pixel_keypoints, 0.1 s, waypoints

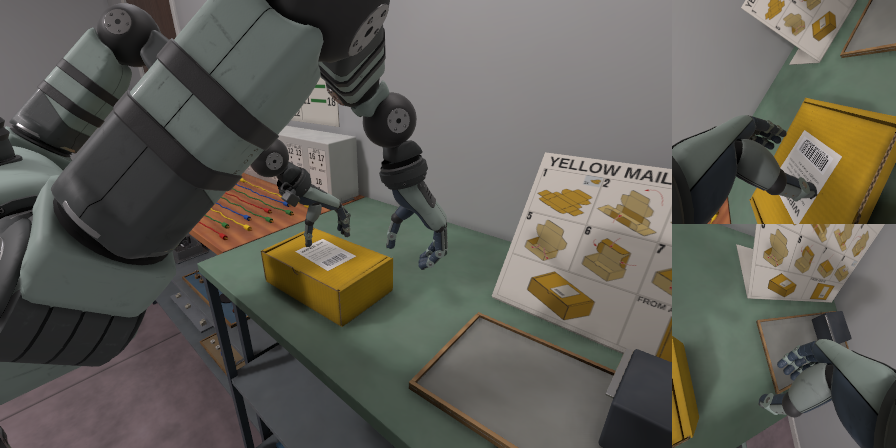R 112 39 584, -29 81 51, 91 40 -13, 41, tips 13 13 105, 18 67 106, 3 67 105, -10 67 102. L -18 25 760, 5 91 41, -88 23 -41, 71, tips 13 2 105, 18 -82 106, 3 -82 105, -11 -81 102. Base. Camera 1317, -6 -91 -41

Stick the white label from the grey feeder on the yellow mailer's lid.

R602423474553524464600543467t500493500i500505500m500505500r500506500 L448399544432490541475475541t500505500i500497500m500498500r500495500 B500500500
